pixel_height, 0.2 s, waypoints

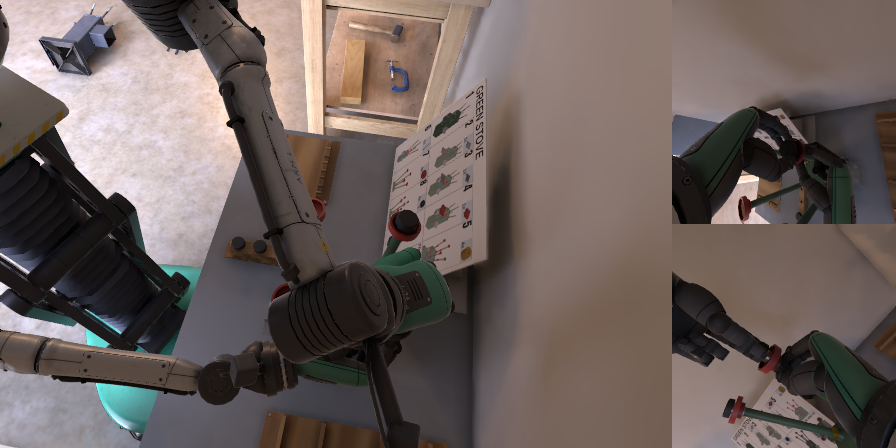R 80 537 171, 65 -5 76, 75 20 -63, 0, tips 16 45 123, 24 52 125, 5 46 121, -10 43 56, -22 42 51. L 78 481 149, -12 98 16, -92 -4 -39, 20, tips 15 -30 124, 24 -65 125, 6 -65 125, -10 -43 56, -22 -42 51. Base. Camera 883, 2 87 49, 100 -2 0

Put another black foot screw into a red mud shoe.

R387318344500501500500t503533480i493476487m500489492r500500500l500500500 L395318402499511502485t504466485i497519493m500517492r500501500l500500500
